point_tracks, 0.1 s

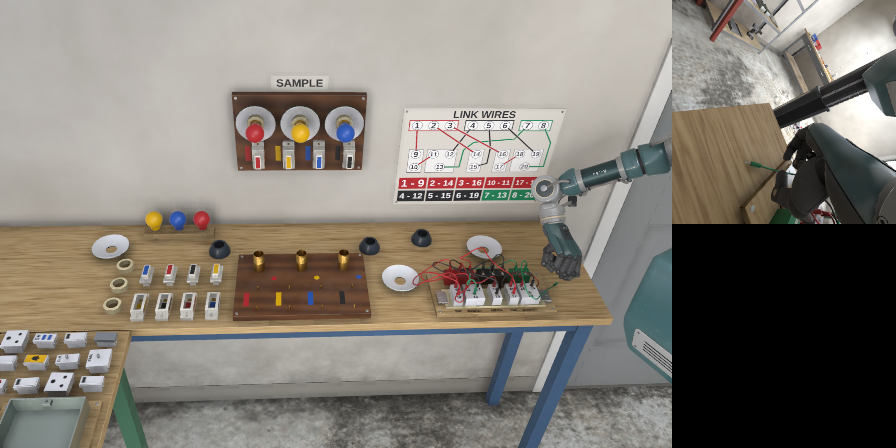R 554 133 1496, -24 88 40, 54 46 -70, 7, tips 18 31 106, 18 62 108, 6 44 75, -10 40 66, -21 39 60. Base. Camera 1916, 3 -78 -63
0: (572.3, 234.1, 1.448)
1: (549.2, 272.8, 1.505)
2: (557.7, 278.4, 1.486)
3: (0.018, 0.031, 0.106)
4: (0.018, 0.062, 0.108)
5: (0.006, 0.044, 0.075)
6: (-0.010, 0.040, 0.066)
7: (-0.021, 0.039, 0.060)
base: (0.000, 0.000, 0.000)

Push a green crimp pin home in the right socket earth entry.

0: (572.3, 235.7, 1.449)
1: (548.3, 273.8, 1.507)
2: (556.4, 279.7, 1.487)
